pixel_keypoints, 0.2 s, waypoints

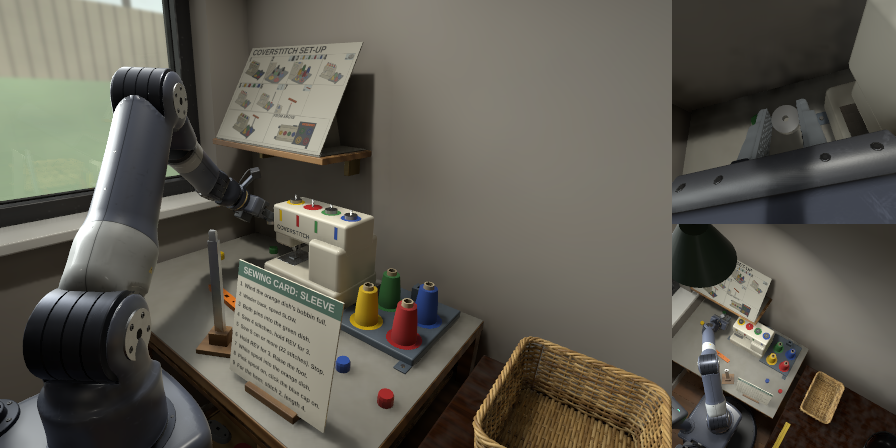R -192 -19 1106, 52 36 78, 77 20 -61, 31. Base. Camera 520, 4 -94 -33

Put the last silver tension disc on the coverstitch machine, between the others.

R404420431430448435440451439 B500500500
